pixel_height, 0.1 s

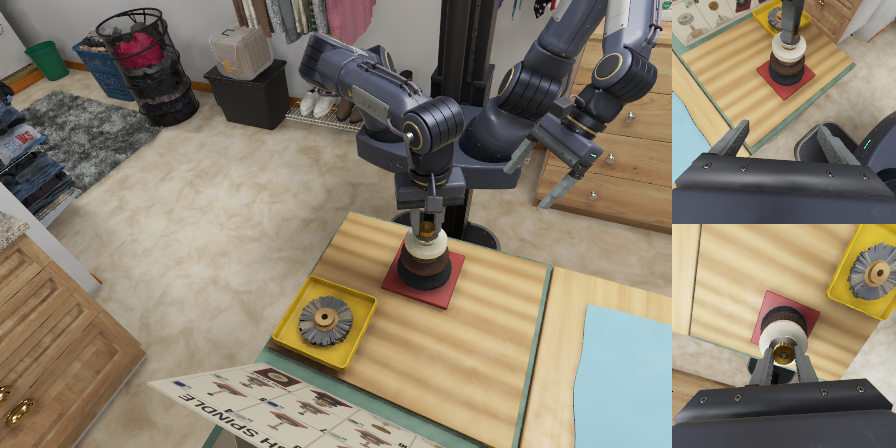R 98 585 510, 0 100 0, -100 0 0, 29. L 297 565 577, -54 82 -18, -32 0 95, 98. Base. Camera 752, -9 74 67, 99 12 0

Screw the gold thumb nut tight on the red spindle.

R425225167500513500494 L527183188500500500500 B500500500
